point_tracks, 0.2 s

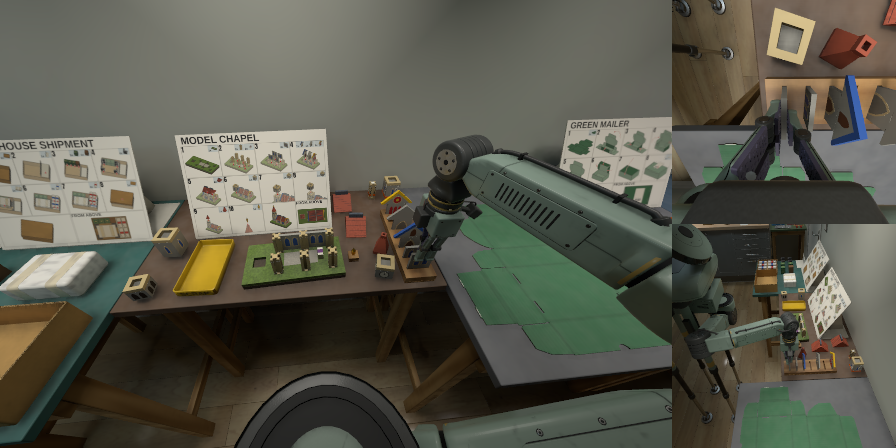R 214 70 546, 0 74 68, -8 -67 73, 6. Base. Head -5 43. Camera 1346, 0 -73 -68
0: (437.8, 213.9, 0.465)
1: (424.7, 255.7, 0.536)
2: (420.7, 247.5, 0.555)
base: (0.000, 0.000, 0.000)
head: (-0.089, 0.746)

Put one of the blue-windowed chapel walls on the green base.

0: (442.3, 201.5, 0.443)
1: (427.5, 245.9, 0.517)
2: (424.2, 239.5, 0.532)
